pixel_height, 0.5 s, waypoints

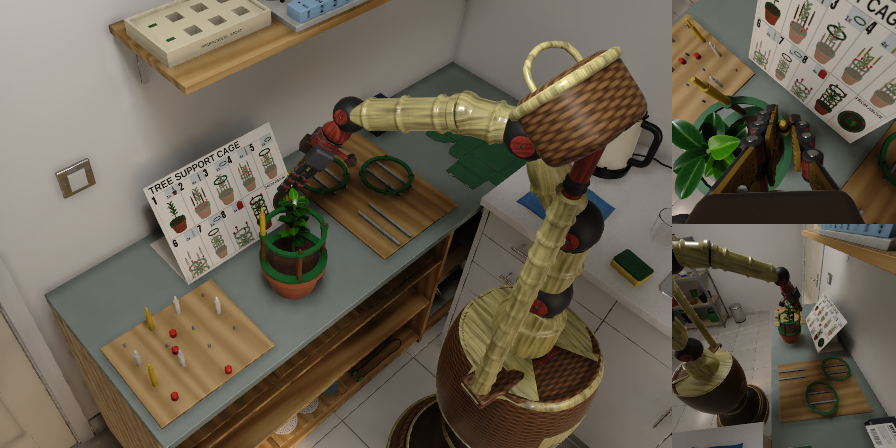R -51 1158 1156, -50 86 2, 4 0 100, 12. Camera 1463, 5 75 66, 100 -6 0

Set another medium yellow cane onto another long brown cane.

R288187294500500500488
